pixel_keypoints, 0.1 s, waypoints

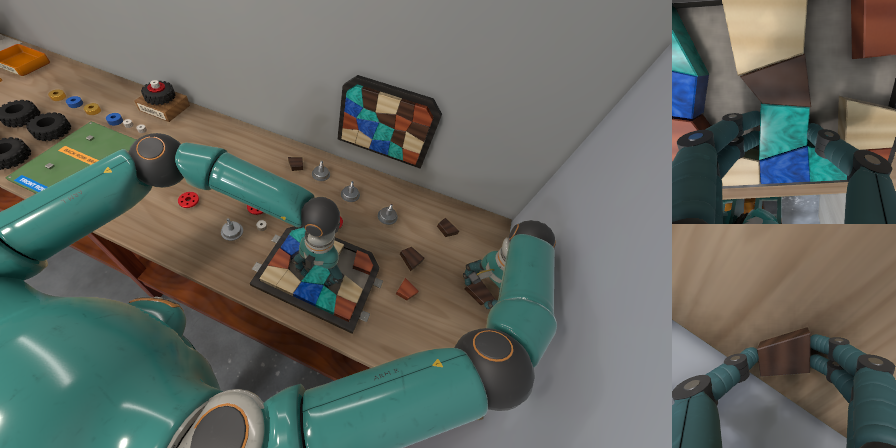R 356 166 784, -4 59 81, -36 -76 54, 50, tips 0 -34 145, 12 33 147, -12 33 147. L -43 123 773, -6 58 81, 86 44 -25, 43, tips 0 30 145, 12 -29 146, -12 -30 147. Base. Camera 1610, 7 -58 -81

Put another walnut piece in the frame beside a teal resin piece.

R665566498649614505636586493t500512498i500492499m500491498 L482536499489582502473567497t500490498i500507499m500510498 B500500500
